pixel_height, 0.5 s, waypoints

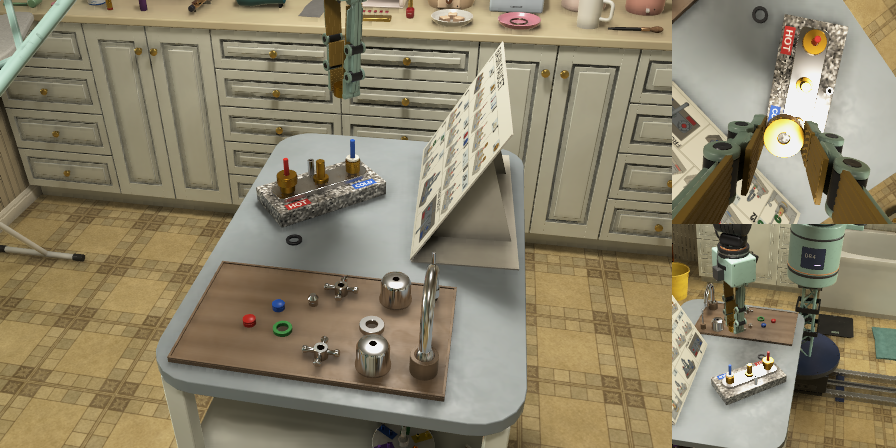R 1 505 1217, -1 100 -2, -52 1 85, 38. Base. Camera 765, -1 56 83, 100 3 0

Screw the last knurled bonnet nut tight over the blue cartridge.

R351117163503475499464 B500500500
